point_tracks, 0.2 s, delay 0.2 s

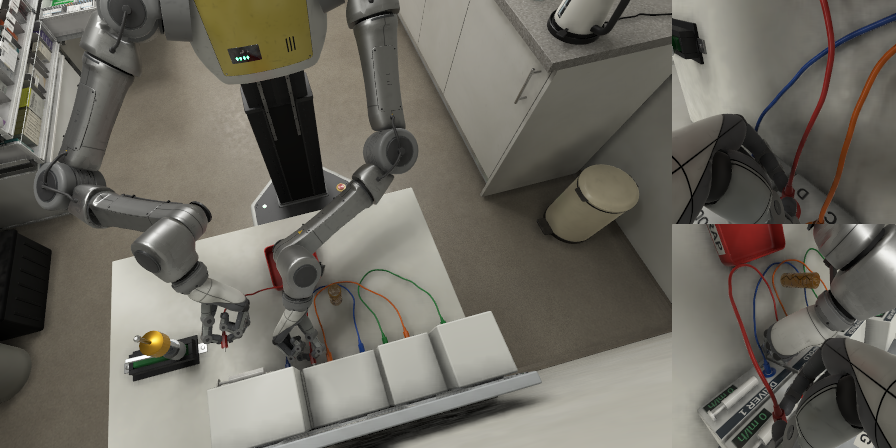R -221 234 727, -8 97 21, 90 -2 43, 1, tips 18 38 122, 19 62 124, 7 48 69, -11 46 61. L -56 307 837, 51 85 13, 82 -44 -37, 0, tips 18 -38 123, 20 -60 125, 7 -48 69, -11 -46 61. Base. Camera 1811, -5 -44 -90
0: (225.0, 283.8, 0.702)
1: (218.6, 341.3, 0.723)
2: (229.5, 339.6, 0.732)
3: (0.018, 0.038, 0.122)
4: (0.019, 0.062, 0.124)
5: (0.007, 0.048, 0.069)
6: (-0.011, 0.046, 0.061)
10: (282.7, 314.4, 0.821)
11: (314.1, 355.8, 0.833)
12: (307.2, 358.4, 0.841)
13: (0.018, -0.038, 0.123)
14: (0.020, -0.060, 0.125)
15: (0.007, -0.048, 0.069)
16: (-0.011, -0.046, 0.061)
base: (0.000, 0.000, 0.000)

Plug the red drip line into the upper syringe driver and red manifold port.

0: (225.4, 284.0, 0.702)
1: (219.0, 341.4, 0.723)
2: (229.5, 339.8, 0.732)
3: (0.019, 0.043, 0.121)
4: (0.019, 0.057, 0.122)
5: (0.007, 0.049, 0.069)
6: (-0.011, 0.047, 0.060)
10: (283.1, 316.1, 0.819)
11: (314.5, 357.5, 0.832)
12: (307.6, 360.2, 0.839)
13: (0.023, -0.058, 0.115)
14: (0.023, -0.041, 0.113)
15: (0.007, -0.049, 0.068)
16: (-0.011, -0.046, 0.060)
